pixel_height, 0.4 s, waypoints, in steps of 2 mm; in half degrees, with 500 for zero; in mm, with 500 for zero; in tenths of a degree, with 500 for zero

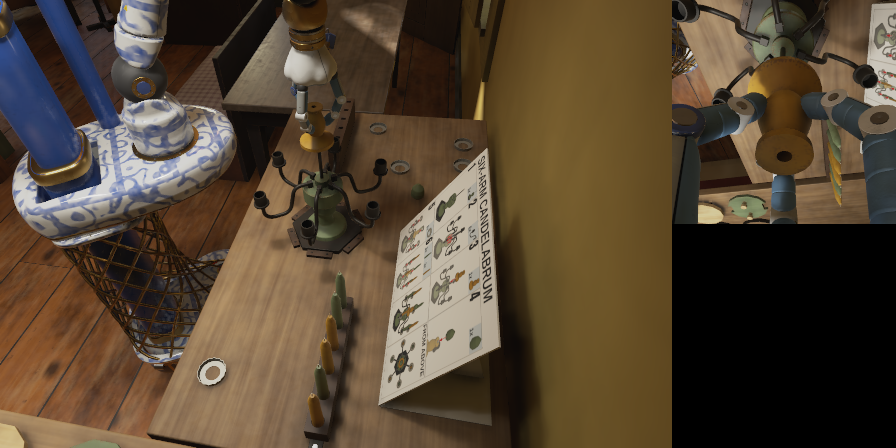R -65 472 724, -1 100 0, 63 1 -78, 28, tips 0 -21 146, 18 10 145, -20 11 146. Base. Camera 1551, -4 72 69, 100 5 0

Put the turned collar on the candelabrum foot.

R316119535500500500485t500505498i492496496m508496497
